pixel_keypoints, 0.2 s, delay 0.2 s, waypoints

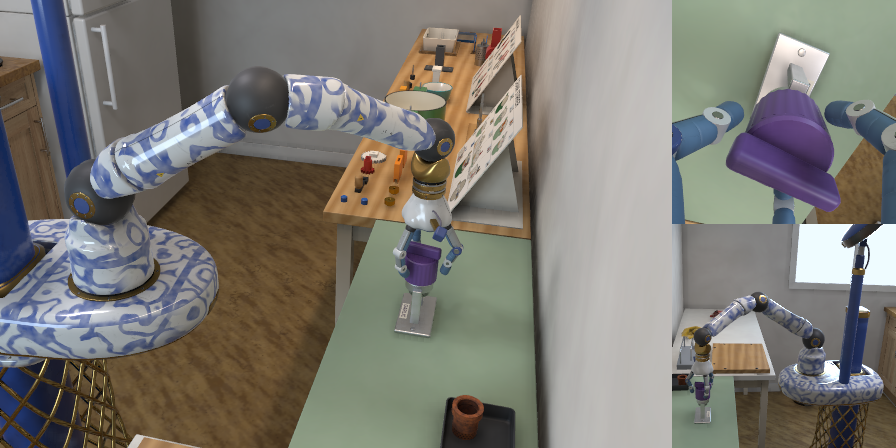R 165 74 1256, -1 87 49, -92 -20 33, 69, tips 0 -43 147, 37 22 147, -37 21 147. Camera 808, 2 -87 -49

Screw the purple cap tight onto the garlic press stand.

R590473500598559507573553494t500520495i476486492m524486492
